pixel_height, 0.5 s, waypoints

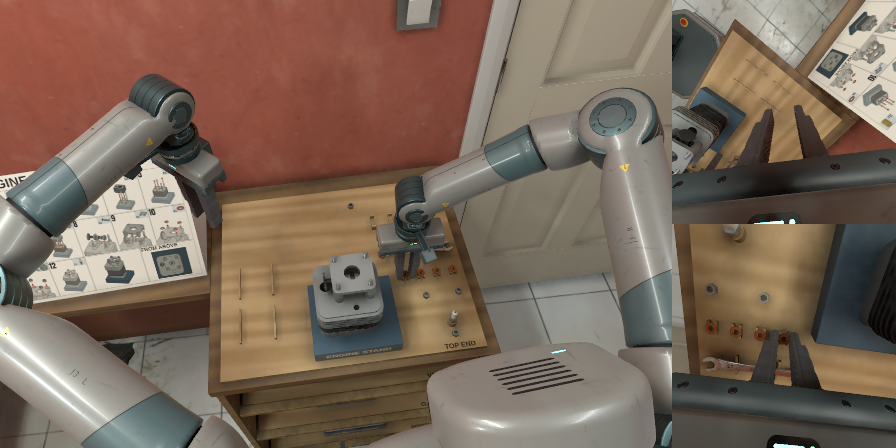R 114 986 577, 0 100 0, -99 0 -13, 17. L -267 733 561, 0 100 0, -81 0 59, 32. Base. Camera 1017, -3 81 59, 100 4 0

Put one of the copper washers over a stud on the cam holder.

R399237194500500500494 L206213284 B500500500
